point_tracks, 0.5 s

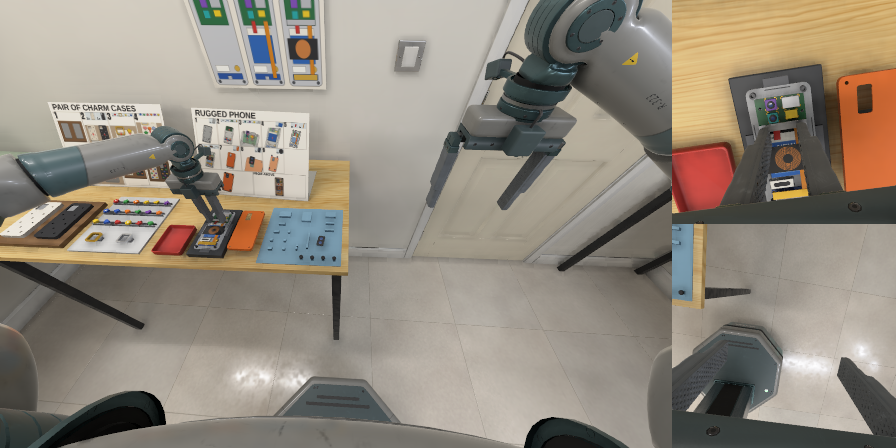R 255 -46 432, 0 66 75, 100 4 -3, 128. L -391 -19 730, 0 67 75, 100 4 -4, 30. Base. Camera 1382, 0 -66 -75
0: (501.9, 141.1, 0.343)
1: (428.3, 198.0, 0.435)
2: (506.3, 200.8, 0.430)
10: (198.2, 188.5, 0.640)
11: (222.5, 217.5, 0.729)
12: (207.5, 217.0, 0.731)
base: (0.000, 0.000, 0.000)

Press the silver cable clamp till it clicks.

0: (502.1, 141.2, 0.343)
1: (428.4, 198.1, 0.435)
2: (506.4, 200.8, 0.430)
10: (200.1, 191.8, 0.650)
11: (223.9, 220.0, 0.738)
12: (209.1, 219.5, 0.740)
